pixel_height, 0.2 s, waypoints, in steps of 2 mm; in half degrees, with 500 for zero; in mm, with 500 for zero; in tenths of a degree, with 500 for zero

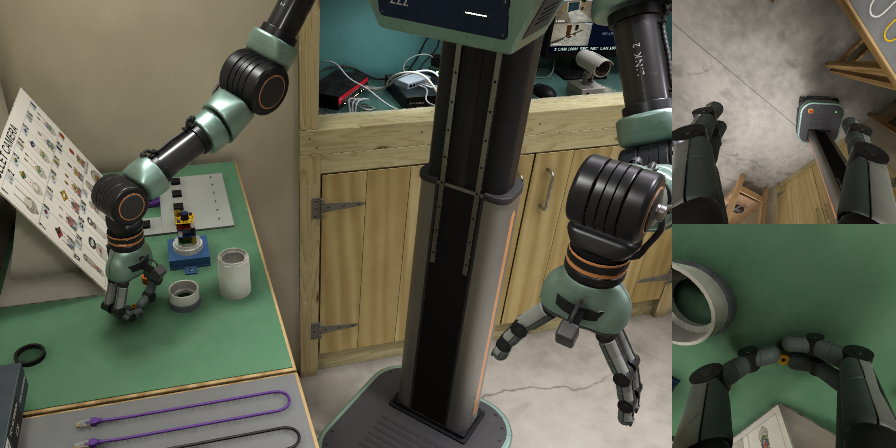R -341 782 932, -1 100 -2, -50 -2 -86, 4, tips 0 -12 130, 12 7 130, -12 10 131. L 272 538 543, 0 100 0, -82 0 58, 126, tips 0 75 145, 12 -74 147, -12 -74 147. Base. Camera 1627, 1 53 85, 100 -3 0

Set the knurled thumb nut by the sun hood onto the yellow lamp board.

R146286442500488500496t500503499i500500500m500495498 L562375544500500500500 B500500500
